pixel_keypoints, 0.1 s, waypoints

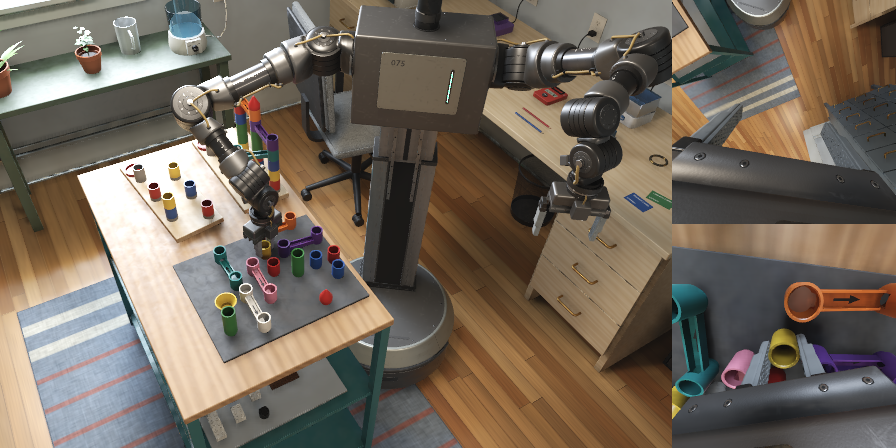R -207 71 1788, -3 71 71, 64 -53 56, 35. L 497 17 1342, -3 71 70, 99 10 -6, 110. Base. Camera 1368, 3 -70 -71

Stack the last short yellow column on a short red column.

R426491500425538506431532495 L743449500756514500696506500 B500500500
